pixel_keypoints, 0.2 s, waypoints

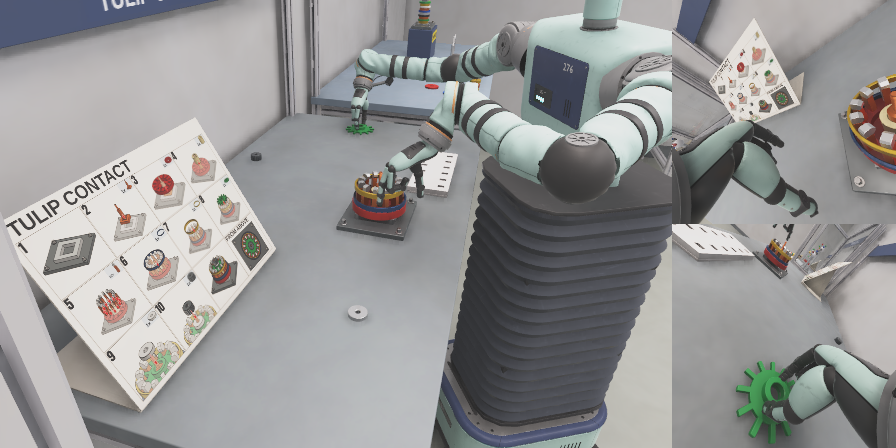R 80 -328 1611, 6 87 48, -49 44 -75, 18, tips 13 18 105, 13 61 106, 5 37 56. L 125 -54 947, -1 86 51, 94 -17 31, 51, tips 13 4 105, 13 -82 105, 5 -36 63. Base. Camera 563, 1 -86 -51

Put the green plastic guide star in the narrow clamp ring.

R522291497525345493521348500t501508499i501491498m500500498 L569362494581446496545454493t500500500i500499500m500500500 B500500500
